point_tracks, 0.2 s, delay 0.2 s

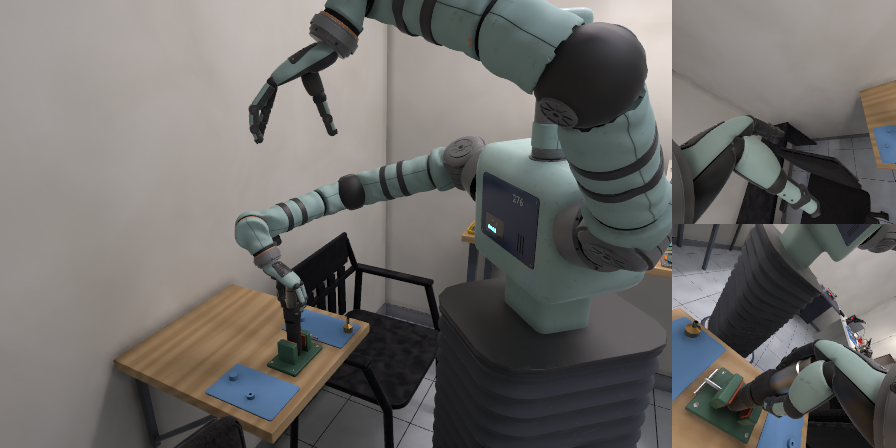R -104 193 1088, 3 93 37, 80 20 -56, 33, tips 12 15 105, 20 61 105, 5 61 104. L -54 -125 625, 3 93 37, 98 -10 17, 81, tips 13 10 103, 18 -89 104, 3 -90 105. Base. Camera 722, -3 -93 -36
0: (287.2, 259.4, 1.043)
1: (282.3, 301.9, 1.103)
2: (299.1, 308.7, 1.073)
3: (0.012, 0.015, 0.105)
4: (0.020, 0.061, 0.105)
5: (0.005, 0.061, 0.104)
10: (288.9, 34.2, 0.581)
11: (331.2, 127.8, 0.634)
12: (257.1, 132.6, 0.616)
13: (0.013, 0.010, 0.103)
14: (0.018, -0.089, 0.104)
15: (0.003, -0.090, 0.105)
base: (0.000, 0.000, 0.000)

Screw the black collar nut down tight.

0: (287.3, 259.8, 1.045)
1: (290.8, 301.4, 1.107)
2: (291.0, 310.0, 1.072)
3: (0.016, 0.037, 0.099)
4: (0.019, 0.053, 0.103)
5: (0.005, 0.053, 0.102)
10: (289.3, 34.0, 0.582)
11: (331.6, 127.4, 0.635)
12: (257.6, 132.2, 0.617)
